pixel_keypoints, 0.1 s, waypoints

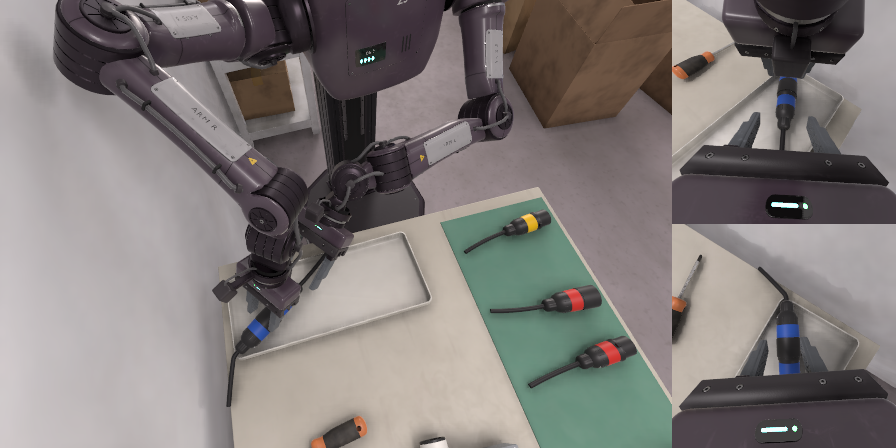R -137 172 690, -20 73 65, -78 -53 35, 46. L -70 96 727, -46 85 26, -78 -52 35, 67. Camera 757, -7 -48 -87

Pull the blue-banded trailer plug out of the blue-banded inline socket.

R431574501 L491497501449557497477589503
